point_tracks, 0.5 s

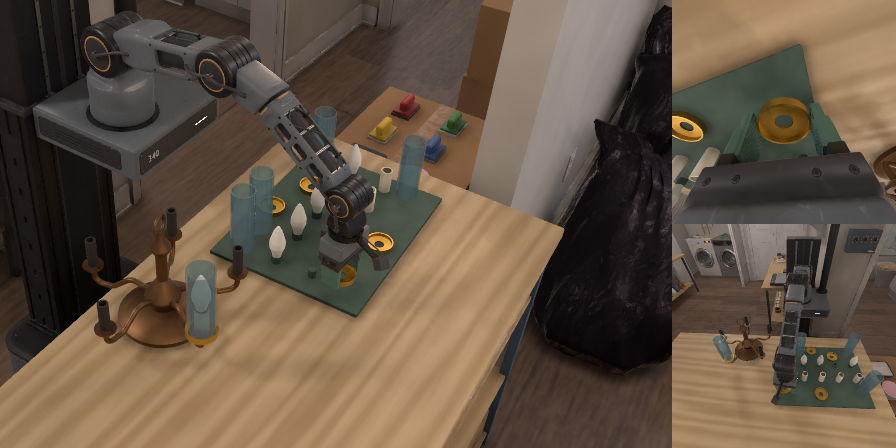R 10 95 1748, -8 77 64, -59 48 -65, 59. Base. Camera 1259, 9 -76 -64
0: (345.2, 224.6, 1.671)
1: (351.5, 260.4, 1.774)
2: (328.3, 280.7, 1.722)
base: (0.000, 0.000, 0.000)

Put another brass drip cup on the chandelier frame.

0: (307.7, 199.2, 1.582)
1: (317.0, 240.4, 1.680)
2: (289.5, 256.9, 1.637)
